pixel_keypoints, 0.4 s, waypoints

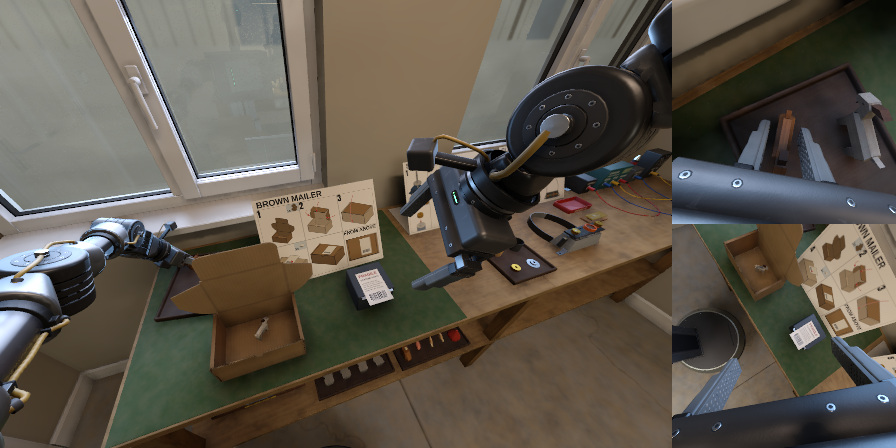R 117 29 346, -32 50 80, 1 -85 53, 110. L -516 132 848, 24 37 90, 88 30 -36, 35. Base. Camera 685, 0 -76 -65

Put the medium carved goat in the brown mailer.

R645455500 L327539498359555504354550493 B500500500
